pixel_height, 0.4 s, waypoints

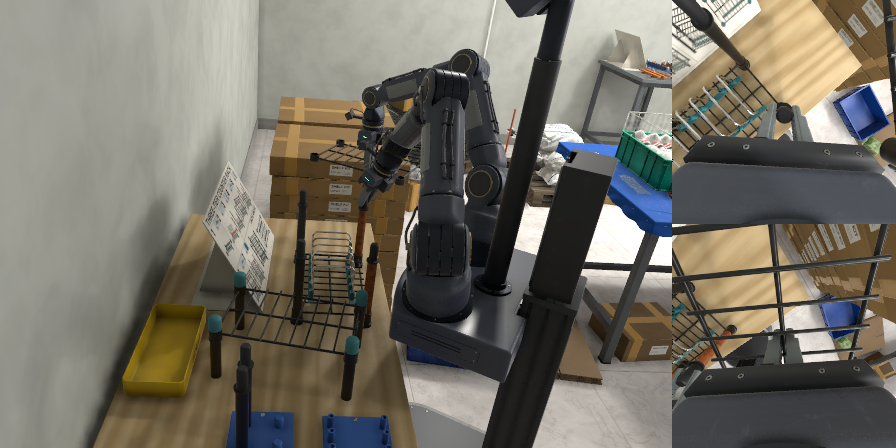R 158 655 1730, 0 100 0, 47 0 88, 6. L 140 685 1508, -30 91 28, 69 0 73, 21. Base. Camera 910, 4 45 89, 100 -8 0

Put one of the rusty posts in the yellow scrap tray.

R367162257500500500494 L364196235500500500480
